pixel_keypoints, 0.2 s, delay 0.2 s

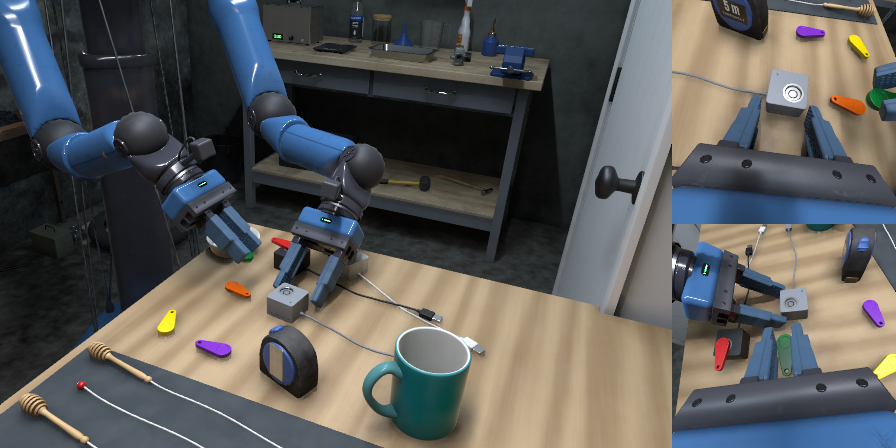R -134 35 790, 69 73 -1, -43 39 -82, 20. L -53 97 792, -42 84 -33, -86 -26 43, 54. Camera 462, 5 -89 -45

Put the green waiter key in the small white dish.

R332414573390489582381501594 L497494501443585500485609500
